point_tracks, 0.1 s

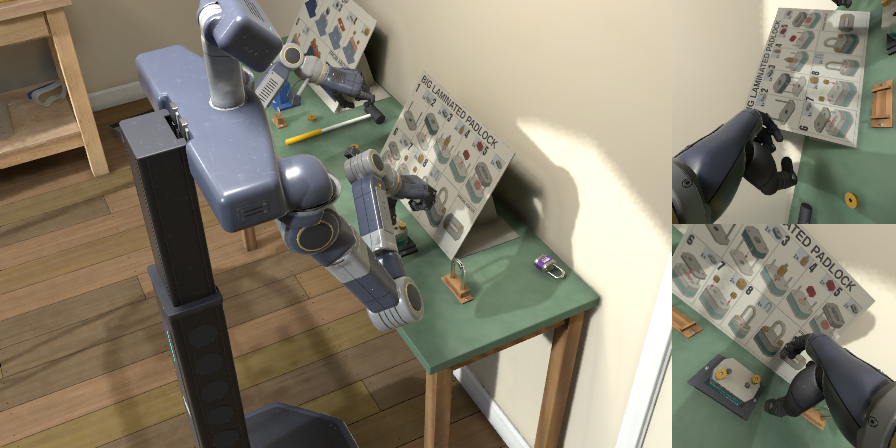R 170 -28 1926, 11 71 70, 84 -44 31, 76, tips 15 2 124, 24 91 126, 6 96 125, -10 40 66, -21 39 60. L 65 -307 2171, 43 44 79, -87 -2 49, 14, tips 17 -26 106, 17 -68 108, 7 -43 74, -10 -40 66, -22 -39 59. Base. Camera 1346, -5 -76 -64
0: (405.6, 172.3, 1.842)
1: (391.1, 220.0, 1.911)
2: (424.8, 202.1, 1.941)
3: (0.015, 0.002, 0.124)
4: (0.024, 0.091, 0.126)
5: (0.006, 0.096, 0.125)
6: (-0.010, 0.040, 0.066)
7: (-0.021, 0.039, 0.060)
10: (340.4, 79.4, 2.076)
11: (354.2, 106.1, 2.179)
12: (365.8, 105.5, 2.162)
13: (0.017, -0.026, 0.106)
14: (0.017, -0.068, 0.108)
15: (0.007, -0.043, 0.074)
16: (-0.010, -0.040, 0.066)
17: (-0.022, -0.039, 0.059)
base: (0.000, 0.000, 0.000)

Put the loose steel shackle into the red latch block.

0: (413.1, 179.6, 1.794)
1: (406.1, 222.1, 1.879)
2: (432.9, 205.3, 1.893)
3: (0.015, 0.015, 0.124)
4: (0.024, 0.080, 0.126)
5: (0.006, 0.084, 0.125)
10: (340.4, 79.4, 2.074)
11: (354.1, 106.1, 2.177)
12: (365.8, 105.5, 2.160)
15: (0.007, -0.044, 0.073)
17: (-0.021, -0.040, 0.059)
